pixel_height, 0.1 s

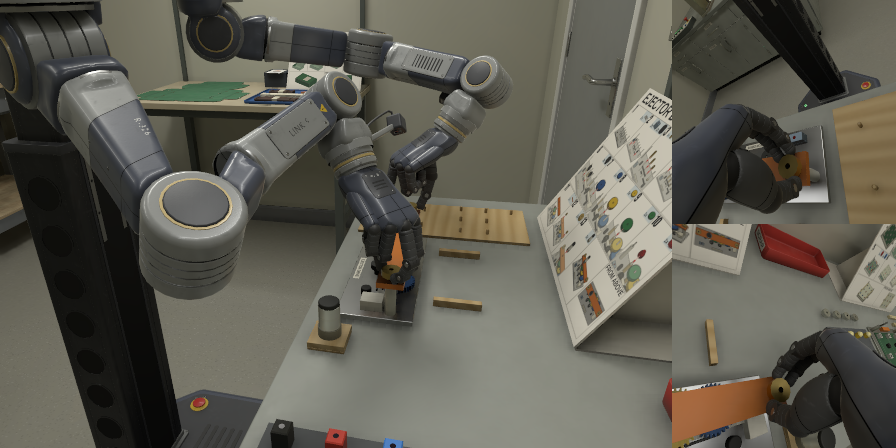R 68 343 601, 0 100 0, 61 0 -79, 22, tips 15 29 124, 24 65 125, 6 66 125, -10 43 56, -22 42 50. L 125 342 829, -1 100 -1, 99 1 15, 22, tips 15 -28 124, 24 -66 125, 6 -66 125, -10 -41 56, -22 -42 51. Base. Camera 426, -1 42 91, 100 2 0

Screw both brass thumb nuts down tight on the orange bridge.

R390266084500463500506t500496500i500504500m500504500r500500500l501499501 L409201085501463500506t500503500i500495500m500495500r500500500l500500500 B500500500
